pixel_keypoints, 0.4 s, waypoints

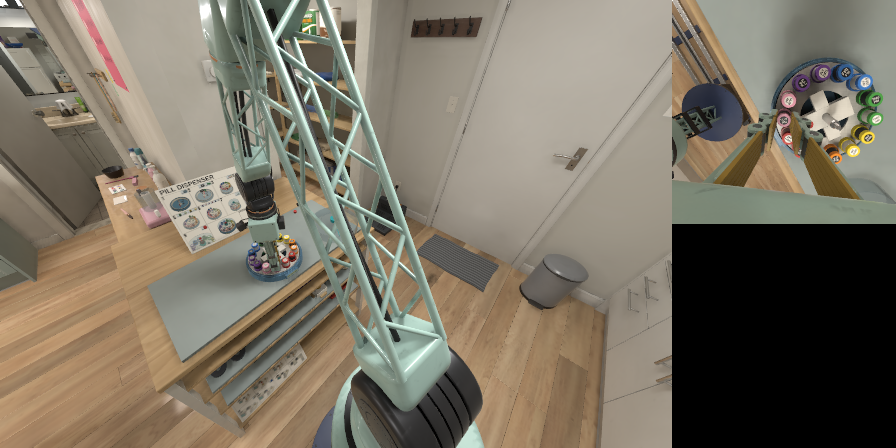R -231 147 852, 0 77 64, -21 -62 76, 26. Base. Camera 746, 0 -77 -64

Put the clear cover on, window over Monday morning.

R433521497439564492439546502 B500500500
